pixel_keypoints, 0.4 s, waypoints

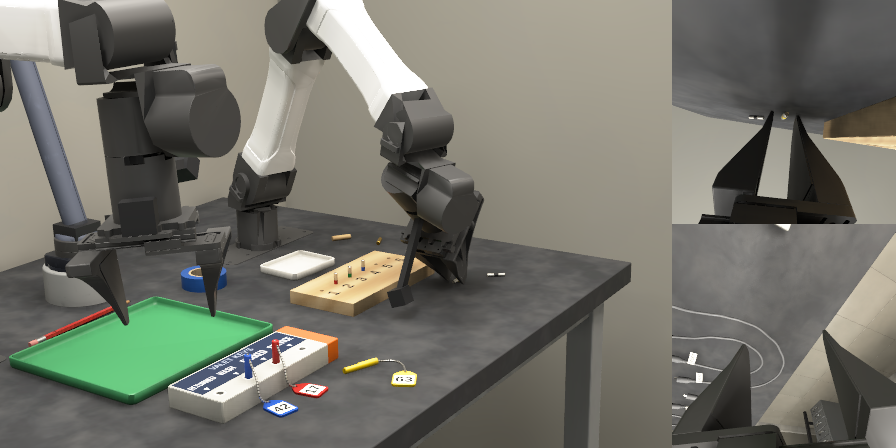R -149 74 997, 10 98 19, 100 -10 0, 75. L 158 69 1507, 50 48 72, -76 -16 63, 22. Camera 495, -3 -96 -27

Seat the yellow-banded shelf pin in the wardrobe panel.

R317425500280631500386615500 L575512500609573496621578505
